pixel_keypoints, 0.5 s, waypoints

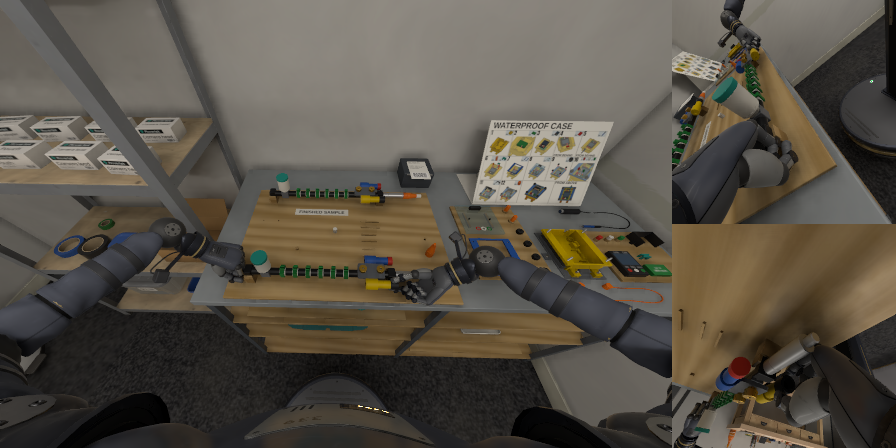R 157 157 602, -100 0 0, 0 76 65, 4, tips 16 39 121, 14 72 124, 7 45 63, -10 43 56, -22 42 51. L -292 157 670, 2 64 77, -100 0 3, 0, tips 35 -65 102, 21 -42 64, 6 -39 62, -10 -37 59, -22 -37 55. Base. Head 2 50. Camera 630, 0 -64 -77

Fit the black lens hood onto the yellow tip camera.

R602587502559583504558589495t507539474i512445470m500500501r500500500l500500500 L386545498398577498405577499t500499500i500500500m499496507r500500500l501500500 B500500500 E501500
